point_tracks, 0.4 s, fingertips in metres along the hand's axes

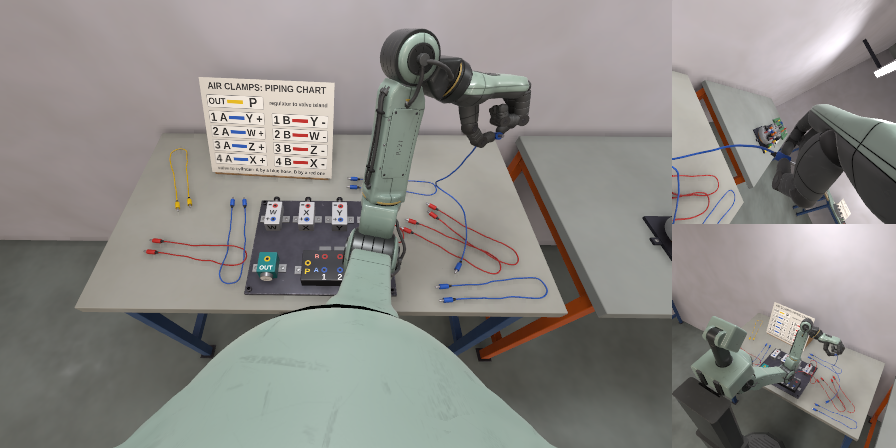R 314 -165 581, 47 68 56, 84 -53 -6, 0, tips 22 42 128, 25 68 131, 8 54 76, -13 52 68. Base. Head 0 56. Camera 782, 0 -56 -83
0: (486.0, 78.6, 0.514)
1: (493.0, 140.5, 0.582)
2: (502.1, 134.9, 0.581)
3 thumb: (0.022, 0.042, 0.128)
4 index: (0.025, 0.068, 0.131)
5 middle: (0.008, 0.054, 0.076)
6 ring: (-0.013, 0.052, 0.068)
base: (0.000, 0.000, 0.000)
head: (0.001, 0.977)

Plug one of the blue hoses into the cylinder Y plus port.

0: (490.0, 21.9, 0.430)
1: (520.5, 95.9, 0.474)
2: (531.0, 86.9, 0.471)
3 thumb: (0.024, 0.050, 0.124)
4 index: (0.027, 0.058, 0.126)
5 middle: (0.008, 0.053, 0.077)
6 ring: (-0.013, 0.051, 0.068)
